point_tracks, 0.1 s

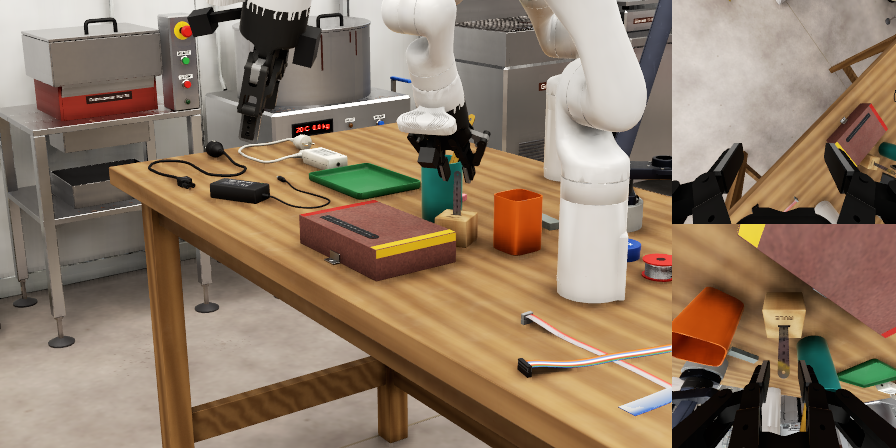R 194 -91 1666, 25 69 68, -89 -11 43, 32. L -92 -130 1221, -18 82 55, 18 -52 84, 85. Camera 533, -3 -96 -29
0: (441.6, 110.8, 1.584)
1: (470.2, 168.4, 1.654)
2: (439.8, 165.8, 1.677)
10: (273.0, 20.1, 1.155)
11: (268.0, 95.1, 1.265)
12: (246.8, 133.3, 1.177)

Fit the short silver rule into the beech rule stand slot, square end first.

0: (443.1, 85.9, 1.578)
1: (471.2, 146.5, 1.646)
2: (440.7, 144.3, 1.669)
10: (273.0, 20.0, 1.155)
11: (268.0, 95.0, 1.265)
12: (246.8, 133.2, 1.177)
